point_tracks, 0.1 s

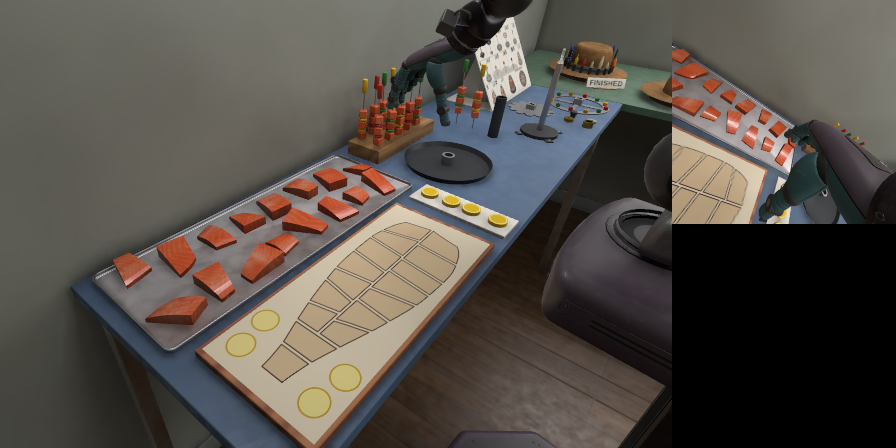R 149 -207 790, -2 82 57, -70 -42 57, 96, tips 15 -12 123, 21 106 124, 4 106 125, -13 107 122, -28 104 102. Base. Camera 571, 2 -82 -57
0: (426.2, 39.6, 0.721)
1: (443.7, 118.5, 0.756)
2: (391.9, 101.2, 0.823)
3: (0.015, -0.012, 0.123)
4: (0.021, 0.106, 0.124)
5: (0.004, 0.106, 0.125)
6: (-0.013, 0.107, 0.122)
7: (-0.028, 0.104, 0.102)
base: (0.000, 0.000, 0.000)

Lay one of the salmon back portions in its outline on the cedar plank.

0: (425.2, 39.8, 0.721)
1: (442.8, 118.7, 0.756)
2: (391.1, 101.4, 0.823)
base: (0.042, 0.031, 0.048)
